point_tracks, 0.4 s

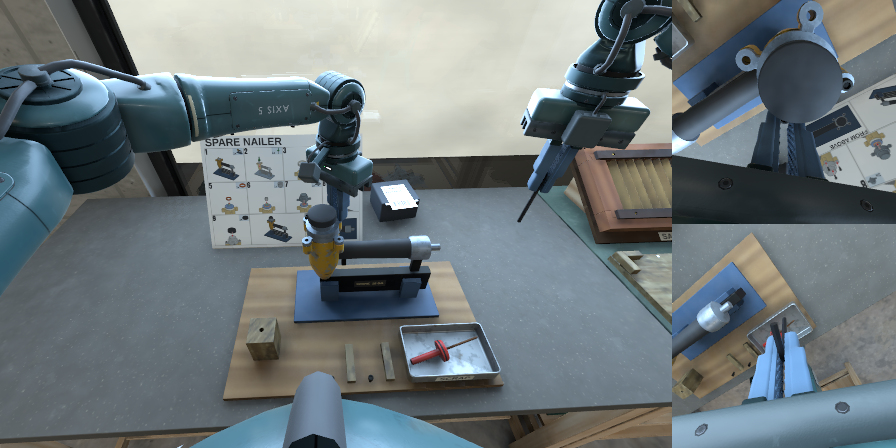R 304 -62 424, -1 74 67, 94 23 -25, 4. L 5 -24 545, 1 74 67, -74 -45 50, 9. Base. Head -3 42. Camera 593, 0 -74 -67
0: (588.6, 97.1, 0.343)
1: (530.8, 179.4, 0.427)
2: (549.1, 182.7, 0.421)
10: (337.1, 153.7, 0.464)
11: (331.9, 207.2, 0.552)
12: (343.1, 213.7, 0.538)
base: (0.000, 0.000, 0.000)
head: (-0.052, 0.739)

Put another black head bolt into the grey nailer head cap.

0: (588.8, 97.1, 0.343)
1: (532.4, 179.7, 0.426)
2: (547.7, 182.4, 0.421)
10: (337.2, 153.7, 0.464)
11: (330.1, 206.1, 0.555)
12: (345.2, 214.8, 0.535)
